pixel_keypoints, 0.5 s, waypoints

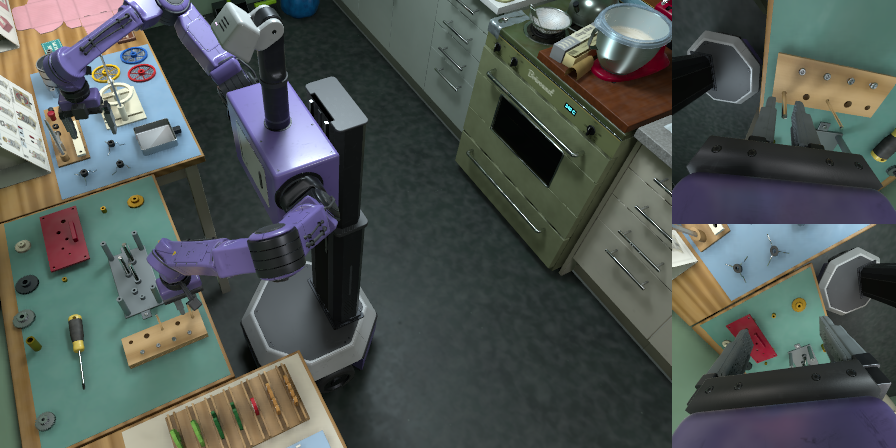R -658 -254 1513, -1 61 79, 98 -15 13, 94. L -369 203 1392, -1 61 79, -90 35 -28, 24. Base. Camera 1309, 1 -61 -79

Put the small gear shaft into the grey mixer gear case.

R243307500 L341579495348620498356615493
